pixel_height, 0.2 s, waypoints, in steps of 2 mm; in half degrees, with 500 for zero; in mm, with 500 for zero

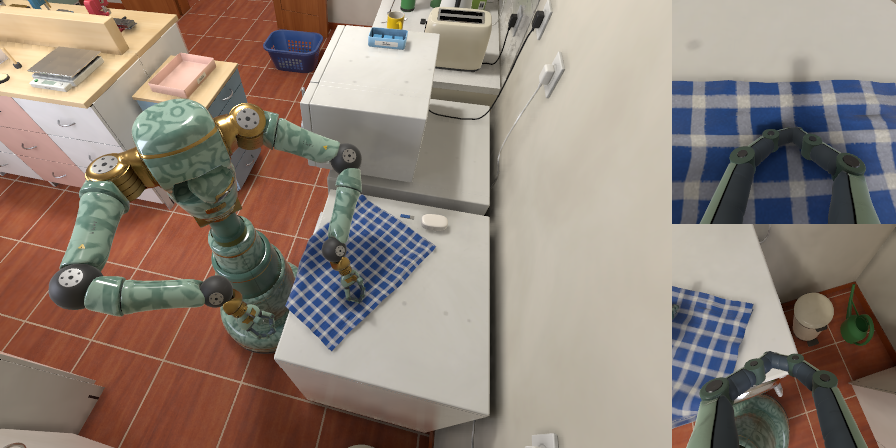R -178 795 228, 56 77 -31, -49 0 -87, 0, tips 0 -10 93, 0 -6 92. L 42 922 362, 42 74 -53, -78 0 -62, 0, tips 0 9 94, 0 4 94. Camera 1784, -3 83 56, 100 3 0

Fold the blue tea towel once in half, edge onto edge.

R271334494t500512493i500486488 L360298431t500472472i500530449
